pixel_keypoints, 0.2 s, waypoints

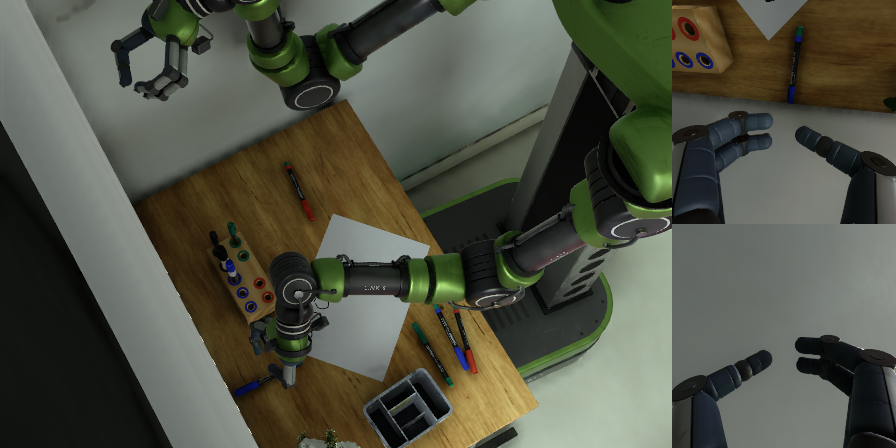R -291 -190 1461, -48 87 -5, 78 40 -49, 22, tips 0 -20 130, 12 19 130, -12 19 130. L -127 247 1866, -38 42 82, 42 87 -24, 22, tips 0 20 129, 12 -19 131, -12 -19 130. Base. Camera 1962, -1 -36 -93

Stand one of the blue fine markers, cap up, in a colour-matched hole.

R340198508288298508310314507t500500500i500500500m500501500 L453672507434716507426690506t500499500i500500500m500500500 B500500500
